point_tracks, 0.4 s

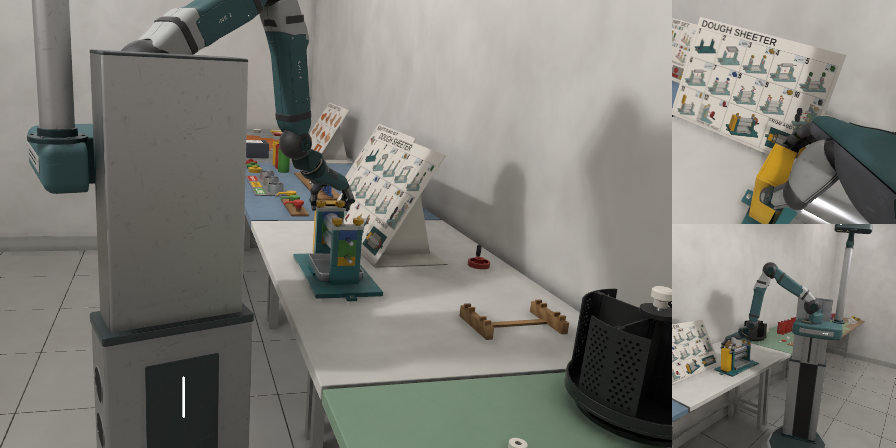R -21 -47 1646, -17 73 66, 97 0 24, 53, tips 15 12 124, 21 80 125, 4 80 125. Base. Camera 1389, 6 -96 -26
0: (334.7, 168.6, 1.567)
1: (313.4, 205.0, 1.637)
2: (340.7, 205.2, 1.655)
3: (0.015, 0.012, 0.124)
4: (0.021, 0.080, 0.125)
5: (0.004, 0.080, 0.125)
base: (0.000, 0.000, 0.000)

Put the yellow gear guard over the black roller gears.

0: (334.7, 171.2, 1.569)
1: (316.1, 207.3, 1.641)
2: (337.8, 207.5, 1.655)
3: (0.016, 0.029, 0.123)
4: (0.021, 0.069, 0.124)
5: (0.005, 0.074, 0.123)
